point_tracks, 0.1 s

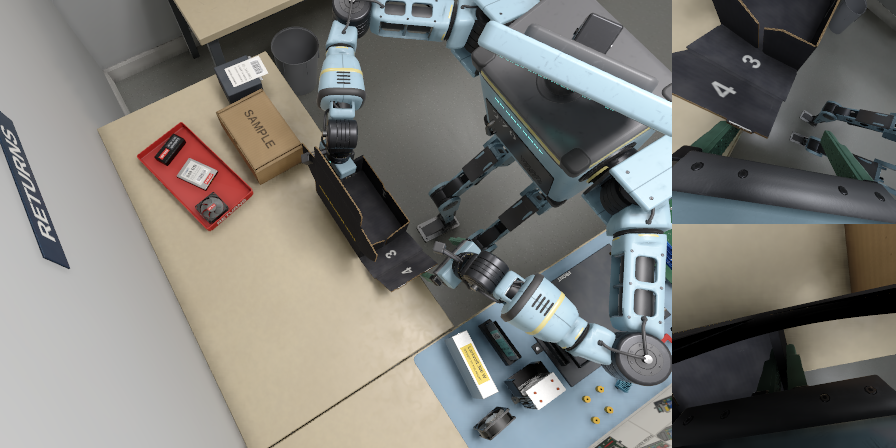R -6 -134 1217, -9 39 92, -52 -80 29, 9. L 267 88 1113, -25 -7 97, 70 -71 12, 108. Base. Camera 1958, 0 -35 -94
0: (337.1, 153.0, 1.107)
1: (335.5, 179.8, 1.213)
2: (330.2, 172.0, 1.221)
10: (462.9, 264.6, 0.997)
11: (454.4, 239.3, 1.121)
12: (421.6, 274.6, 1.106)
base: (0.000, 0.000, 0.000)

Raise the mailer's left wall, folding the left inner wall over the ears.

0: (337.7, 153.5, 1.107)
1: (335.0, 178.8, 1.214)
2: (331.1, 173.2, 1.220)
10: (450.9, 253.9, 0.972)
11: (445.6, 234.3, 1.100)
12: (409.3, 266.6, 1.078)
